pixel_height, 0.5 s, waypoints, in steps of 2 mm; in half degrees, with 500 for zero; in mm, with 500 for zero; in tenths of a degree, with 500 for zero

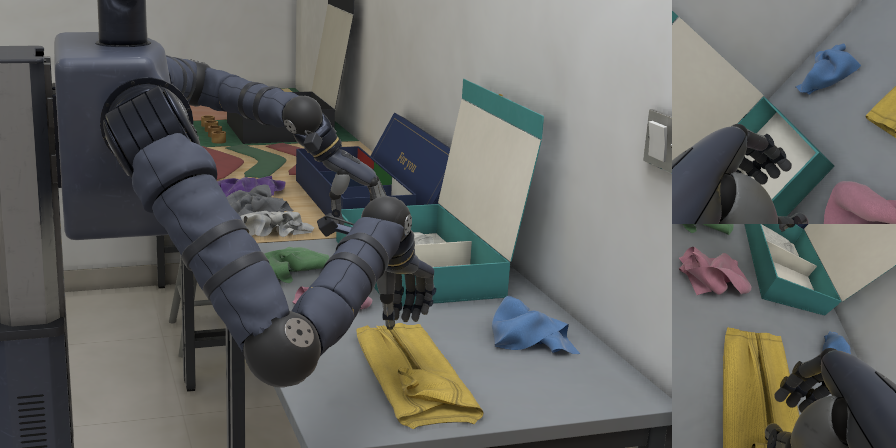R 110 653 1535, -1 100 -1, 38 1 92, 25, tips 16 30 123, 21 68 125, 4 71 125, -13 71 122, -27 73 109. L 52 592 1856, 0 100 0, -100 0 -3, 44, tips 15 -17 125, 21 -76 125, 4 -77 125, -13 -78 122, -27 -80 110. Base. Camera 1556, 1 31 95, 100 -2 0

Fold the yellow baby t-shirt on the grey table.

R389306432500433500507t499494502i500502501m500500501r500501500l500500500 L355209486498453509501t500500500i500500500m500500500r500500500l500500500 B500500500
